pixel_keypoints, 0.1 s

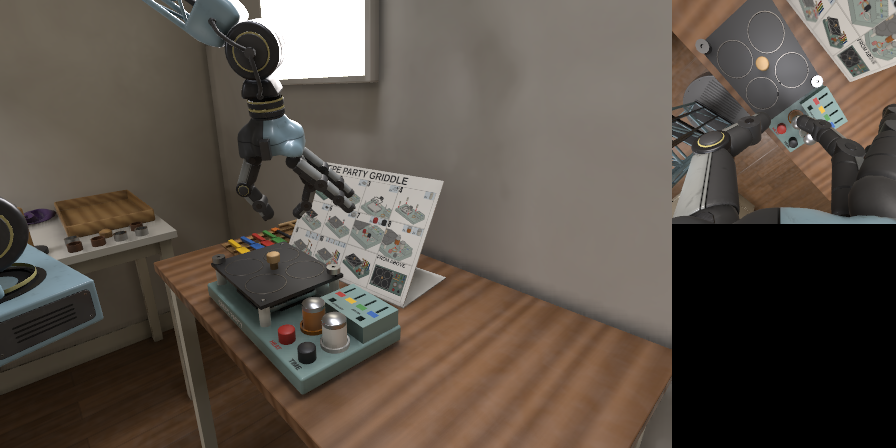R -101 -30 737, 7 86 50, 100 -5 -5, 35, tips 0 -30 176, 30 124 157, 0 28 178, -30 125 157. Base. Camera 484, -3 -94 -34

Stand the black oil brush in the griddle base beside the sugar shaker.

R419372563417461553439459557t500508497i500498502m500488496r500497503 B500500500
